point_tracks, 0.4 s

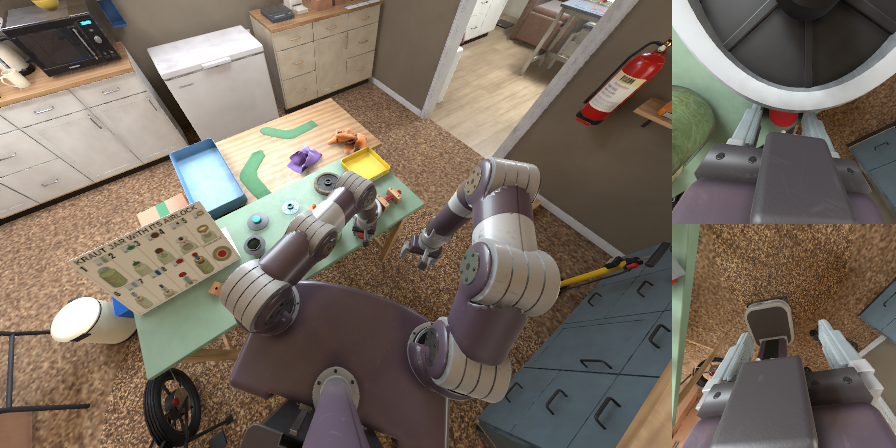R 304 125 847, 0 50 87, 97 23 -13, 94. L 122 45 1036, 2 38 93, 98 18 -10, 56. Base. Camera 935, 0 -50 -87
0: (426.8, 242.9, 0.743)
1: (400.4, 252.5, 0.855)
2: (430.9, 259.9, 0.840)
10: (363.8, 222.9, 0.925)
11: (369.6, 234.3, 1.032)
12: (353.3, 231.2, 1.040)
base: (0.000, 0.000, 0.000)

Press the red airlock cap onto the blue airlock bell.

0: (426.7, 242.8, 0.743)
1: (400.4, 252.4, 0.855)
2: (430.9, 259.8, 0.840)
10: (364.3, 221.0, 0.930)
11: (369.9, 234.6, 1.033)
12: (353.7, 231.5, 1.041)
